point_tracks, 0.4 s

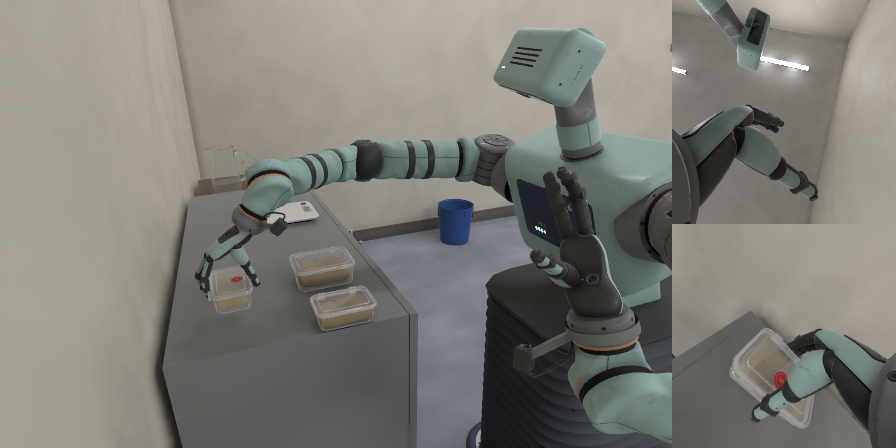R -194 114 771, 7 93 36, -96 16 -23, 72, tips 12 -8 104, 18 76 105, 3 76 105. L 209 -8 417, -65 -61 -45, -40 78 -47, 81, tips 13 10 103, 18 -89 104, 3 -90 105. Camera 443, -6 -93 -36
0: (217.5, 224.6, 0.728)
1: (254.0, 280.6, 0.782)
2: (202.8, 290.5, 0.761)
3: (0.012, -0.008, 0.104)
4: (0.018, 0.076, 0.105)
5: (0.003, 0.076, 0.105)
10: (592.9, 281.3, 0.471)
11: (538.3, 257.1, 0.393)
12: (554.7, 177.7, 0.440)
13: (0.013, 0.010, 0.103)
14: (0.018, -0.089, 0.104)
15: (0.003, -0.090, 0.105)

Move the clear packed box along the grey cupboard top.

0: (220.6, 247.0, 0.741)
1: (251.7, 301.8, 0.793)
2: (209.5, 310.0, 0.775)
3: (0.012, 0.001, 0.106)
4: (0.018, 0.071, 0.105)
5: (0.003, 0.071, 0.106)
10: (592.3, 280.8, 0.471)
11: (537.5, 256.4, 0.393)
12: (553.9, 177.3, 0.441)
